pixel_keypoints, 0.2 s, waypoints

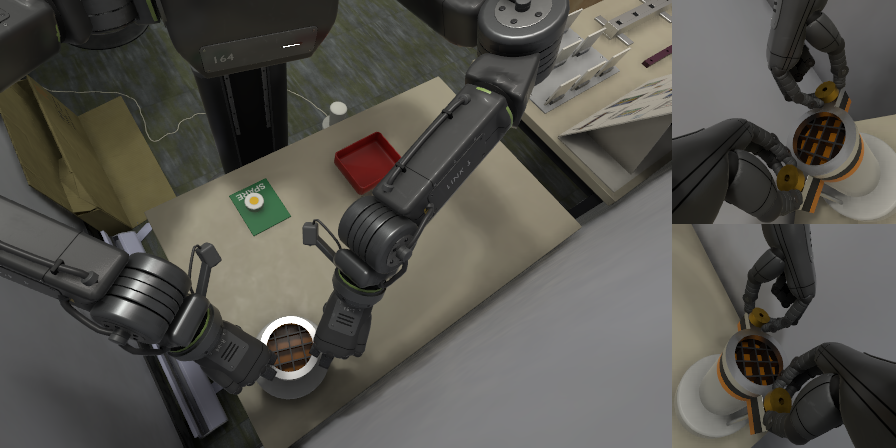R -120 182 515, -13 41 90, 86 50 -10, 19, tips 14 24 104, 20 56 105, 5 56 105, -8 34 51, -17 33 47. L -12 162 536, -10 41 91, 32 -85 42, 18, tips 11 -23 104, 21 -54 105, 5 -54 105, -8 -34 51, -17 -33 46. Base. Camera 722, 10 -42 -90

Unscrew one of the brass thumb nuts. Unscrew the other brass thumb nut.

R404679498406701488423690508t499513496i499492498m500492497r500500497l500500499 L498645498486657489495677507t504485496i498511497m500506498r500500497l500500498 B500500500
